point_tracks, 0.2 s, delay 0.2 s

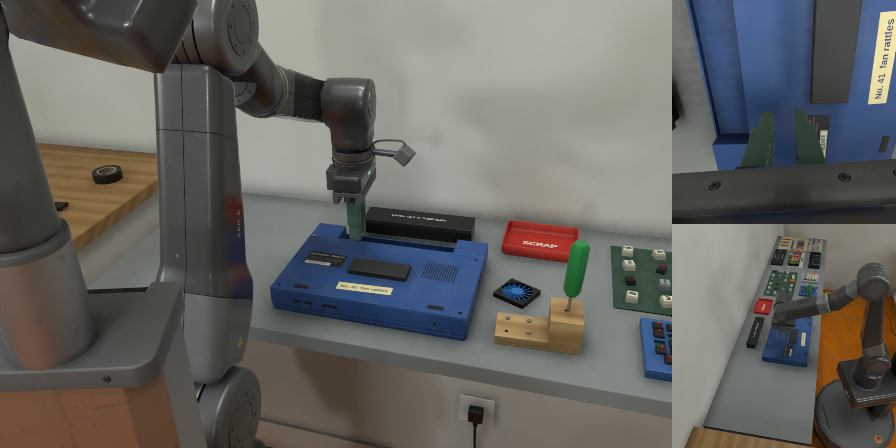R 37 8 1094, 6 88 47, -27 46 -84, 17. Base. Camera 1438, -5 -88 -47
0: (353.2, 163.2, 1.038)
1: (359.0, 222.8, 1.109)
2: (353.7, 233.0, 1.078)
base: (0.000, 0.000, 0.000)

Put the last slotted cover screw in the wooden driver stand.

0: (312.4, 156.2, 1.089)
1: (320.2, 213.5, 1.161)
2: (314.6, 223.1, 1.130)
